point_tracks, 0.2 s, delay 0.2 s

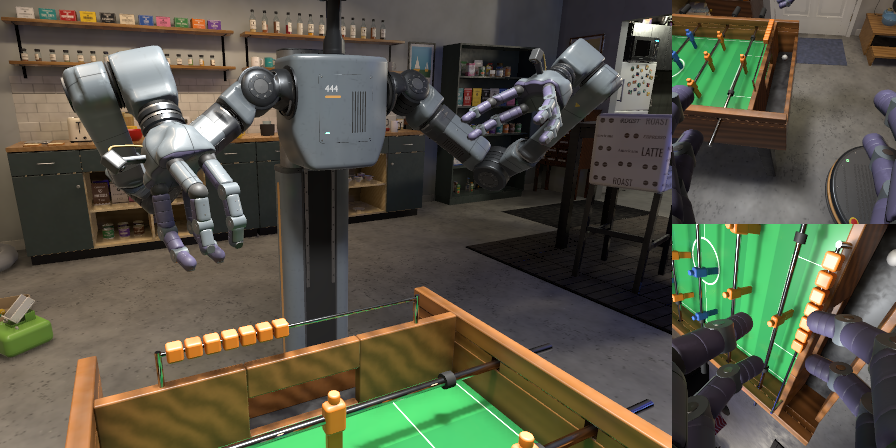R -168 31 599, 40 90 -16, -58 39 72, 46, tips 22 -36 176, 22 29 176, -22 29 176, -22 -29 176. L 343 -198 914, -73 61 -31, -52 -20 83, 151, tips 22 88 176, 22 -88 176, -22 -88 176, -22 88 176. Camera 1236, 0 -96 -27
0: (178.6, 167.0, 0.619)
1: (219.0, 237.3, 0.575)
2: (200.4, 254.5, 0.623)
3: (0.022, -0.036, 0.176)
4: (0.022, 0.029, 0.176)
5: (-0.022, 0.029, 0.176)
6: (-0.022, -0.029, 0.176)
10: (538.0, 95.4, 0.952)
11: (470.9, 125.3, 0.985)
12: (541.5, 127.0, 0.843)
13: (0.022, 0.088, 0.176)
14: (0.022, -0.088, 0.176)
15: (-0.022, -0.088, 0.176)
16: (-0.022, 0.088, 0.176)

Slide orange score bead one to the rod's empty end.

0: (192.4, 198.4, 0.605)
1: (239.9, 273.3, 0.578)
2: (229.2, 280.0, 0.628)
3: (0.022, -0.030, 0.176)
4: (0.022, 0.028, 0.176)
5: (-0.022, 0.028, 0.176)
6: (-0.022, -0.028, 0.176)
10: (538.0, 95.4, 0.952)
11: (470.9, 125.2, 0.985)
12: (541.3, 126.9, 0.843)
